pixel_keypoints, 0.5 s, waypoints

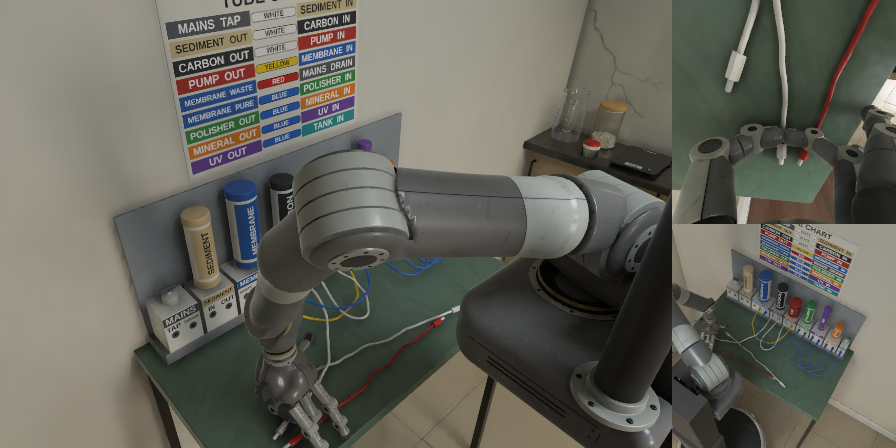R -87 384 961, 7 86 51, 83 24 -51, 0, tips 0 -13 157, 30 106 171, 0 9 157, -30 106 171. Base. Camera 1715, 0 -84 -55

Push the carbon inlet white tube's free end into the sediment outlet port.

R446696467t500517490i500492505m500477486r500496502
